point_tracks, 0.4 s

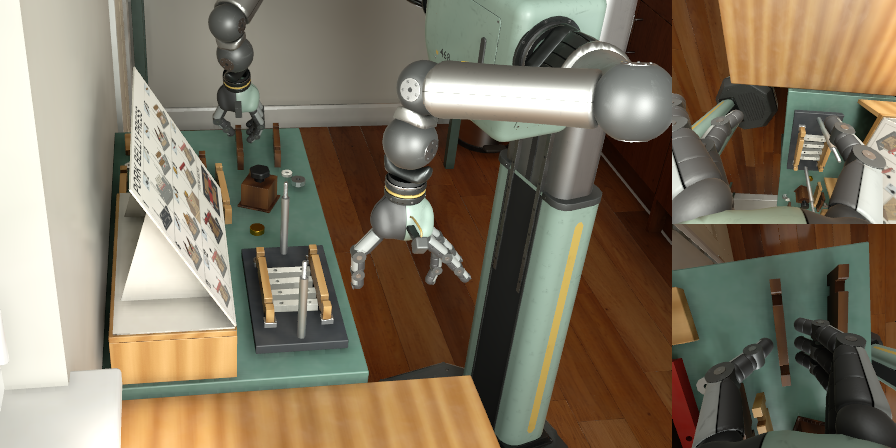R -216 -213 2147, -3 60 80, 100 -5 8, 24, tips 0 -22 145, 23 20 147, 0 20 147, -23 20 147. L 90 81 1446, -6 83 55, -98 4 -17, 96, tips 0 58 145, 23 -102 129, 0 -56 147, -23 -102 129. Base. Camera 1078, 6 -83 -55
0: (236.8, 91.3, 2.051)
1: (229.8, 129.2, 2.146)
2: (249.3, 128.4, 2.149)
3: (0.000, -0.022, 0.145)
4: (0.023, 0.020, 0.147)
5: (0.000, 0.020, 0.147)
6: (-0.023, 0.020, 0.147)
10: (401.7, 209.6, 1.380)
11: (356.9, 278.0, 1.436)
12: (431.3, 273.8, 1.456)
13: (0.000, 0.058, 0.145)
14: (0.023, -0.102, 0.129)
15: (0.000, -0.056, 0.147)
16: (-0.023, -0.102, 0.129)
base: (0.000, 0.000, 0.000)

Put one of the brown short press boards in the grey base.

0: (237.1, 98.9, 2.057)
1: (230.6, 136.3, 2.152)
2: (249.0, 135.6, 2.155)
3: (0.000, -0.020, 0.145)
4: (0.023, 0.018, 0.147)
5: (0.000, 0.018, 0.147)
6: (-0.023, 0.018, 0.147)
10: (401.7, 209.5, 1.380)
11: (356.8, 278.0, 1.436)
12: (431.3, 273.8, 1.456)
13: (0.000, 0.059, 0.146)
14: (0.023, -0.103, 0.129)
16: (-0.023, -0.103, 0.129)
